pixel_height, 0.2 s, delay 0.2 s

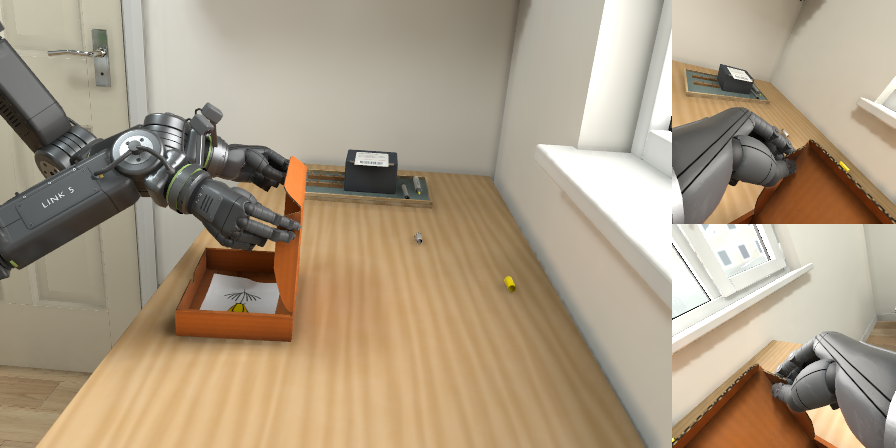R -48 280 736, 86 42 30, 33 0 -94, 0, tips 13 38 103, 19 49 106, 5 47 106, -9 36 47, -18 35 42. L -52 279 927, 87 42 -26, -29 0 -96, 0, tips 12 -37 103, 20 -49 106, 5 -48 106, -9 -36 47, -18 -35 43. Base. Camera 443, 2 35 94, 100 -5 0

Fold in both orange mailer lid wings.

R258227156500498500500t502515493i498486494m500487494r500500500l500500500 L270185157500502500500t502484492i498514495m499513493r500500500l501501501
